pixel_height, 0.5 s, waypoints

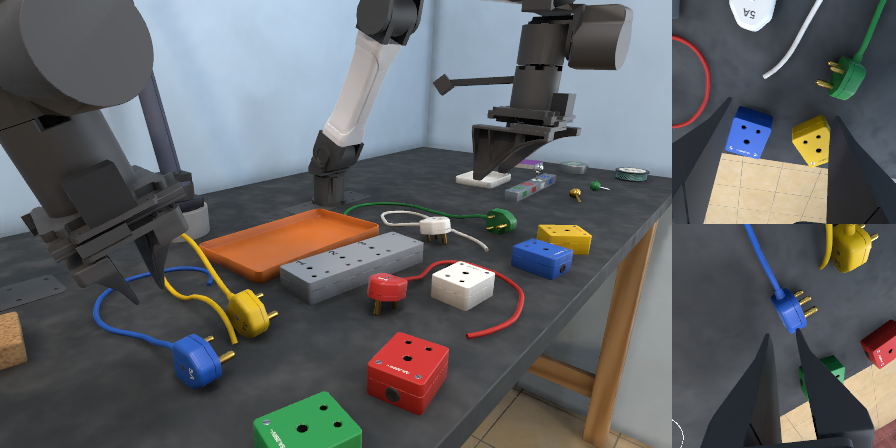R -157 164 336, 29 95 15, 75 -32 58, 19. L 228 140 666, -4 100 0, 70 3 72, 75. Camera 259, 0 32 95, 100 0 0

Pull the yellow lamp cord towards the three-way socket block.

R197263073519521469500
